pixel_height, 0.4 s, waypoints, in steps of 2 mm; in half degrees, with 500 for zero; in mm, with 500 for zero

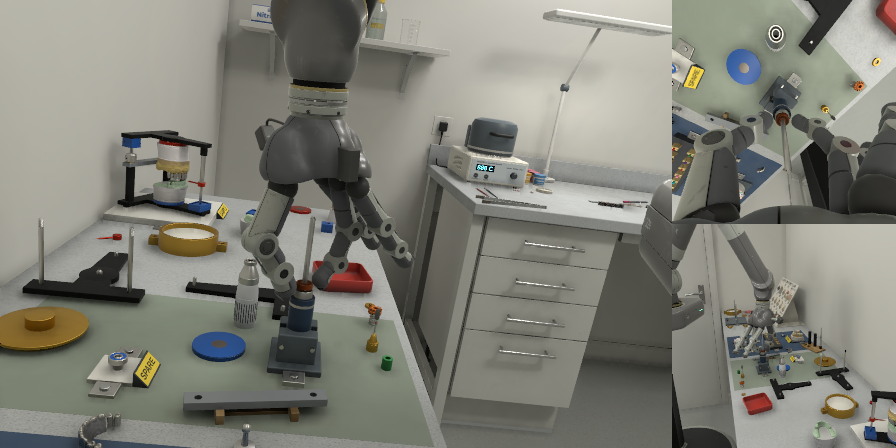R -4 216 568, 6 100 4, 79 -7 61, 25, tips 0 -27 175, 30 123 158, 0 21 177, -30 121 160. Camera 1181, 4 26 96, 99 -13 0

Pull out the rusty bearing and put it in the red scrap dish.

R305276481500500500505t500499500i500501499m500505501r500504496
